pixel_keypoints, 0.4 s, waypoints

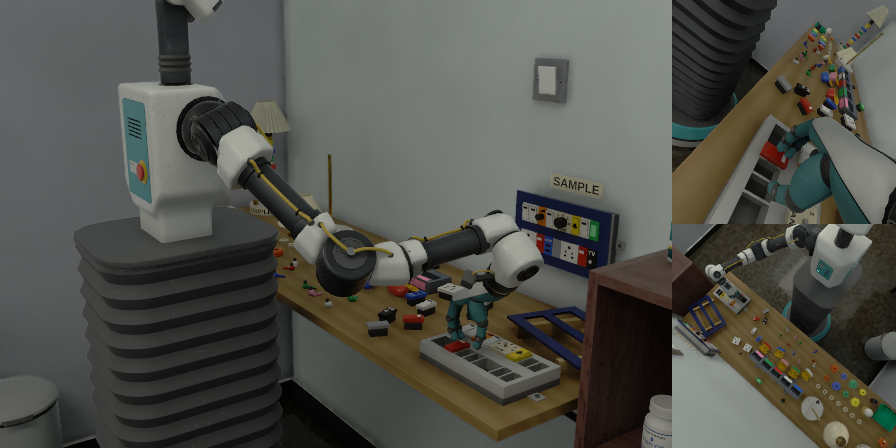R 262 227 1464, 0 96 28, -54 -23 81, 40, tips 15 21 124, 23 77 126, 6 76 127, -10 40 66, -21 39 60. Base. Camera 682, -1 -96 -27

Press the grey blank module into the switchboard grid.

R618561514624652515608639512t500500500i500497499m500498498r500500499l500500500 B500500500
